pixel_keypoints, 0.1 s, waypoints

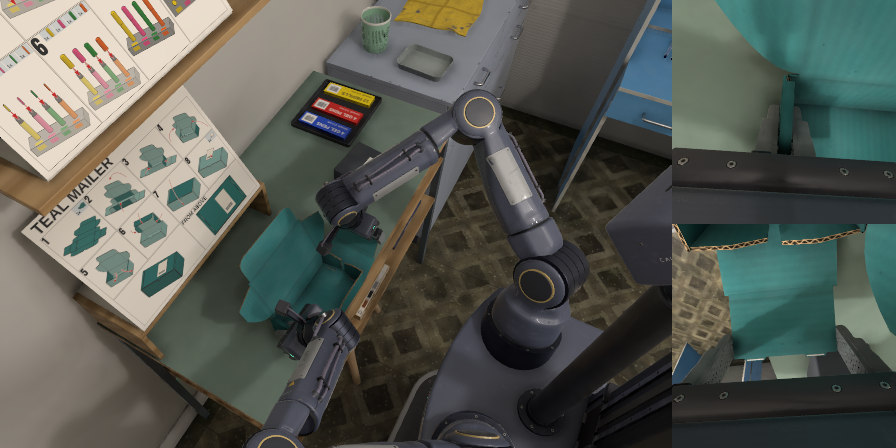R 56 12 1186, 24 23 94, -85 -42 32, 103. L -117 237 1117, -53 16 84, 52 -72 46, 9. Base. Camera 1928, -4 -56 -83

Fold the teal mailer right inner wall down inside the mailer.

R506496486540525488499495487 L474661506450652503444664506 B500500501
